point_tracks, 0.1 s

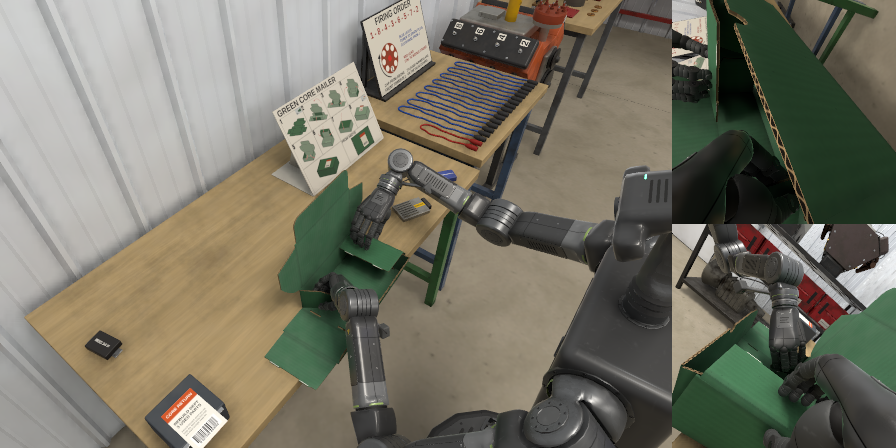R 97 44 1234, -19 86 48, -51 33 -79, 40, tips 17 27 123, 20 81 126, 4 83 125, -13 85 121, -27 86 109. L -32 204 1167, -64 43 64, -33 59 -73, 0, tips 16 -39 124, 21 -52 126, 4 -48 124, -11 -45 120, -27 -48 109. Base. Camera 1796, 0 -71 -71
0: (381.0, 200.3, 1.176)
1: (375.4, 235.1, 1.258)
2: (365.5, 243.0, 1.210)
3: (0.017, 0.027, 0.123)
4: (0.020, 0.081, 0.126)
5: (0.004, 0.083, 0.125)
6: (-0.013, 0.085, 0.121)
7: (-0.027, 0.086, 0.109)
10: (353.8, 286.4, 1.090)
11: (321.4, 304.8, 1.159)
12: (324.1, 299.2, 1.174)
13: (0.016, -0.039, 0.124)
14: (0.021, -0.052, 0.126)
15: (0.004, -0.048, 0.124)
16: (-0.011, -0.045, 0.120)
17: (-0.027, -0.048, 0.109)
base: (0.000, 0.000, 0.000)

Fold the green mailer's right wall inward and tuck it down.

0: (380.4, 200.9, 1.176)
1: (373.6, 236.6, 1.251)
2: (366.2, 242.6, 1.216)
3: (0.016, 0.030, 0.123)
4: (0.020, 0.080, 0.126)
5: (0.004, 0.081, 0.125)
6: (-0.013, 0.080, 0.121)
7: (-0.027, 0.082, 0.109)
10: (354.3, 286.7, 1.092)
11: (322.0, 305.1, 1.161)
12: (324.8, 299.5, 1.176)
13: (0.019, -0.077, 0.103)
14: (0.018, -0.026, 0.113)
15: (0.005, -0.041, 0.120)
16: (-0.012, -0.045, 0.119)
17: (-0.027, -0.048, 0.108)
